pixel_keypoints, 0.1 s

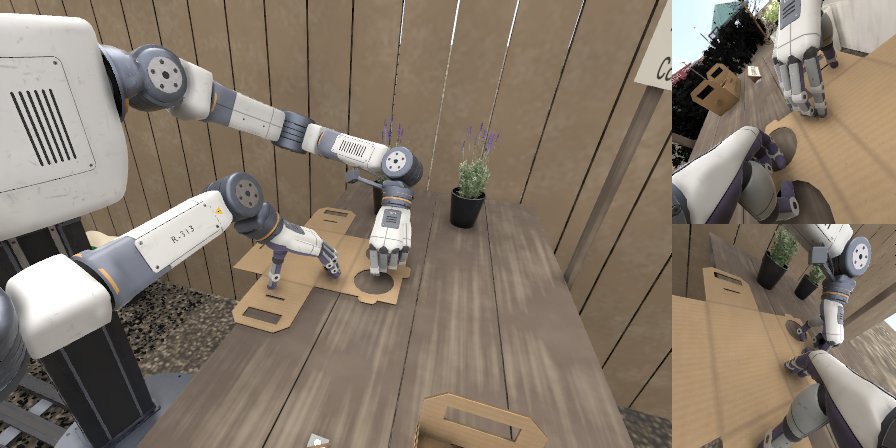R -67 100 654, 1 86 50, 90 -22 36, 96, tips 15 -13 123, 21 106 124, 4 106 125, -13 107 122, -28 104 102. L 89 99 698, -2 87 49, 29 -46 84, 11, tips 16 -24 107, 19 -56 108, 6 -45 63, -10 -43 56, -22 -42 51. Base. Camera 1241, 2 -87 -48

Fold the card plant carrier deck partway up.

R461505509437595508492571508t500501500i500500500m500501500r500500500l500500500 L545493500542565493541573506t499497498i501506496m500500500r500500500l500500500 B500500500
